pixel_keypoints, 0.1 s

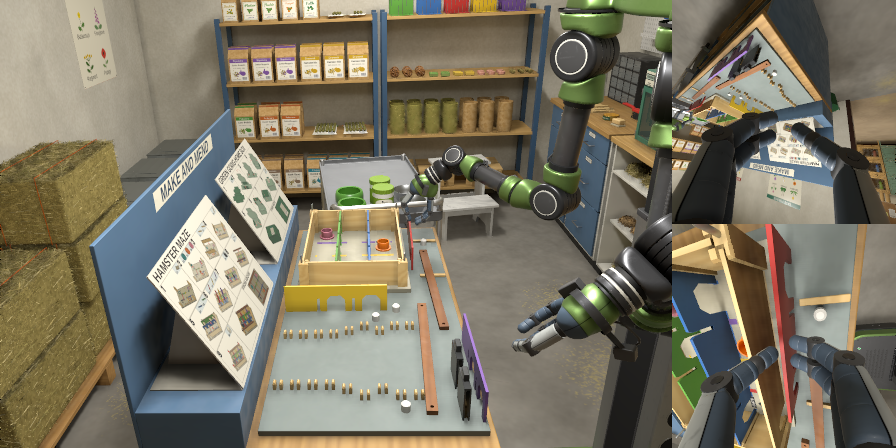R 255 -19 1813, -24 88 41, 97 25 3, 12, tips 0 -15 145, 12 14 146, -12 14 146. L 282 169 815, -44 48 76, -67 39 -63, 15, tips 0 17 145, 12 -15 146, -12 -15 146. Base. Camera 1710, -4 -91 -40

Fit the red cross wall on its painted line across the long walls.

R585451506570498506577501506t500500500i500500500m500500500 L752624500682679498695658502t500500501i500500500m500500500 B500500500
